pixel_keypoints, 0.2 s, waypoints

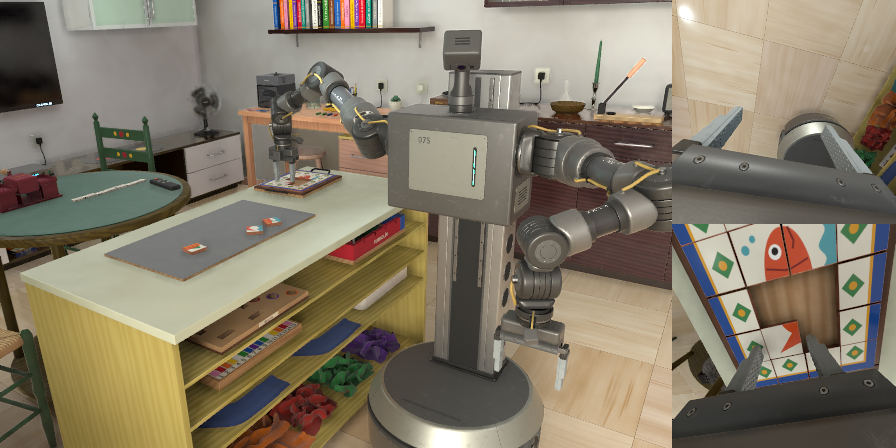R -198 -179 2228, 3 94 34, 85 16 -50, 61. L 385 299 1152, 3 94 34, -83 -17 54, 110. Base. Camera 1375, -3 -94 -34

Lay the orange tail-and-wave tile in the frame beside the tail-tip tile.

R446381487438425487456429487 L695642500
